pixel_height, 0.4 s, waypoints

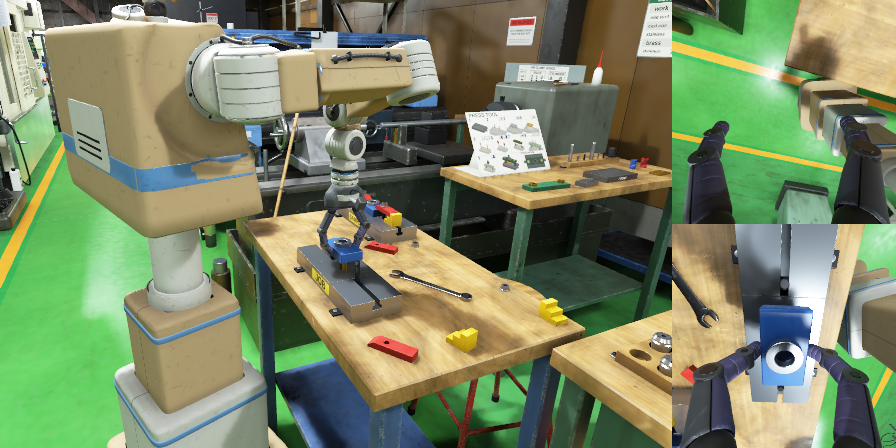R 23 421 983, 0 100 -1, -91 0 -41, 47, tips 0 -32 146, 0 32 146. L -343 280 1366, 0 100 0, 67 0 -75, 126, tips 0 75 146, 0 -74 147. Base. Camera 520, 0 35 94, 100 -1 0

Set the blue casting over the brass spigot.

R343244101500500500485t500527491i500461485 L218148240500500500500 B500500500
